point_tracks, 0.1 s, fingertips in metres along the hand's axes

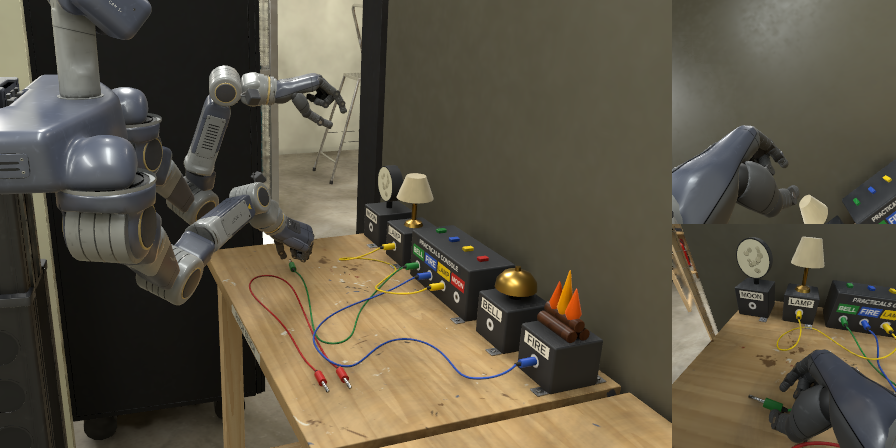R -102 71 1698, -15 65 74, 98 -1 21, 15, tips 15 26 124, 15 68 125, 6 44 74, -10 40 66, -21 39 60. L -4 -232 1537, 69 62 37, -70 71 10, 14, tips 15 -26 125, 15 -68 126, 6 -43 74, -10 -40 66, -21 -39 60. Base. Camera 676, 2 -94 -33
0: (297.3, 219.8, 1.609)
1: (284.5, 253.4, 1.694)
2: (299.0, 253.1, 1.702)
3 thumb: (0.015, 0.026, 0.124)
4 index: (0.015, 0.068, 0.125)
5 middle: (0.006, 0.044, 0.074)
6 ring: (-0.010, 0.040, 0.066)
7 little: (-0.021, 0.039, 0.060)
10: (293.2, 75.1, 1.492)
11: (327.7, 120.2, 1.538)
12: (338.9, 108.4, 1.535)
13 thumb: (0.015, -0.026, 0.125)
14 index: (0.015, -0.068, 0.126)
15 middle: (0.006, -0.043, 0.074)
16 ring: (-0.010, -0.040, 0.066)
17 little: (-0.021, -0.039, 0.060)
base: (0.000, 0.000, 0.000)

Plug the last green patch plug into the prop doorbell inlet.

0: (297.1, 227.7, 1.622)
1: (284.6, 260.6, 1.708)
2: (298.8, 260.2, 1.715)
5 middle: (0.006, 0.043, 0.074)
10: (293.3, 75.1, 1.491)
11: (327.7, 120.2, 1.538)
12: (339.0, 108.4, 1.534)
14 index: (0.015, -0.068, 0.125)
15 middle: (0.006, -0.043, 0.075)
17 little: (-0.021, -0.039, 0.059)
